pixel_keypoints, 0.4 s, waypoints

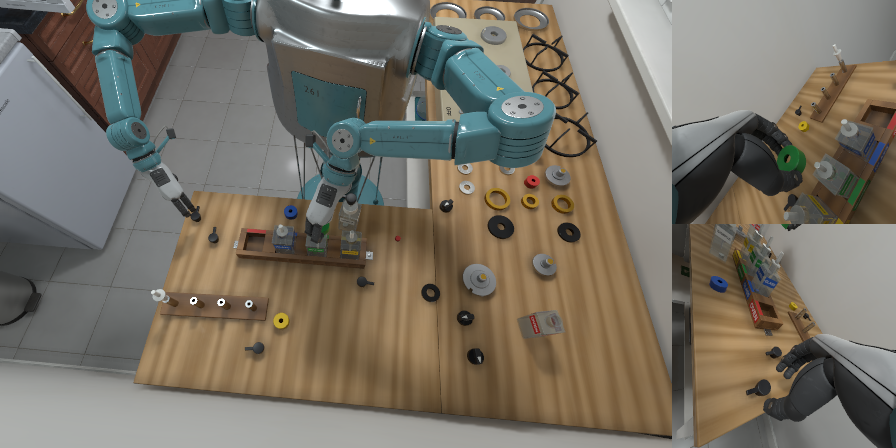R -426 -60 927, 0 43 90, 56 75 -36, 42, tips 15 18 124, 24 75 126, 7 75 125. L -33 2 751, -1 42 91, 40 -83 39, 31, tips 15 -24 124, 24 -71 125, 6 -69 125. Base. Camera 893, 1 -43 -90

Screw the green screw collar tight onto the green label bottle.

R330432499345454501355481498t500500500i500500500m500500500 L481462517486489511479509519t502477493i498514497m500510497
